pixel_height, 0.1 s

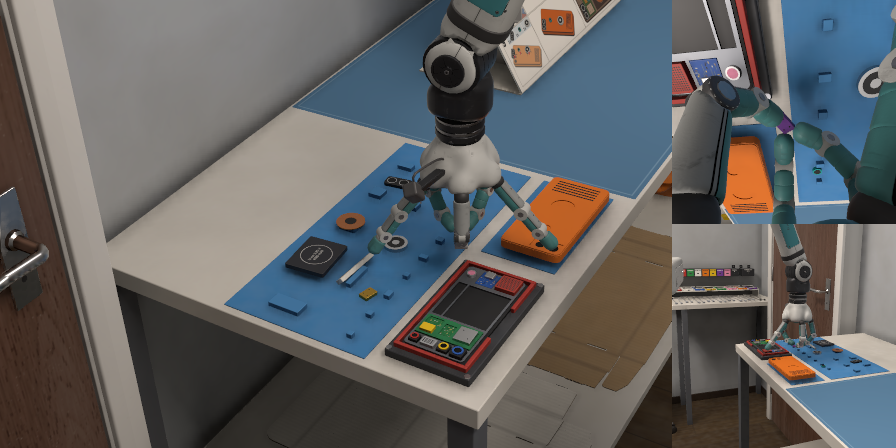R 107 835 1175, 0 100 0, 5 0 100, 16, tips 0 -15 133, 108 -35 134, 10 13 134, -10 14 133, -110 -35 132. Base. Camera 874, -4 57 82, 100 6 0

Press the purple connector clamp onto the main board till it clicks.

R456242039500455500485t500502499i500500500m499498499r501499499l500500500
